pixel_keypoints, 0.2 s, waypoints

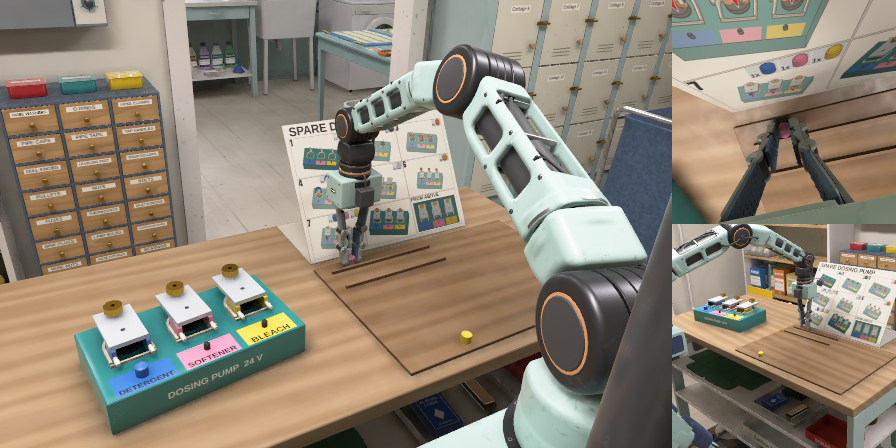R 30 60 1177, -4 89 46, 87 -20 46, 18. Base. Camera 635, 3 -88 -46

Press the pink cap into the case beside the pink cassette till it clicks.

R514439477508519482516516475 B500500500
